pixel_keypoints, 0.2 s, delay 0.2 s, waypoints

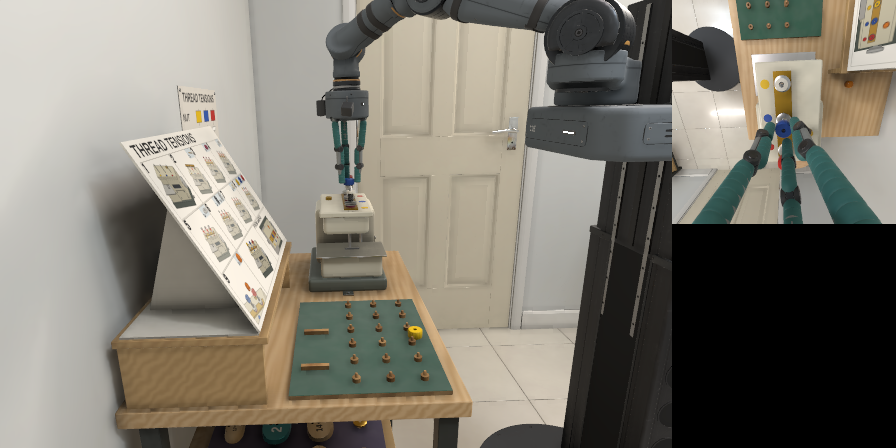R 31 -115 1052, 3 97 26, -75 19 -64, 28. Base. Camera 413, -2 -96 -26

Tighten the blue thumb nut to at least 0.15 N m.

R510352500520428483504428517 B500500500
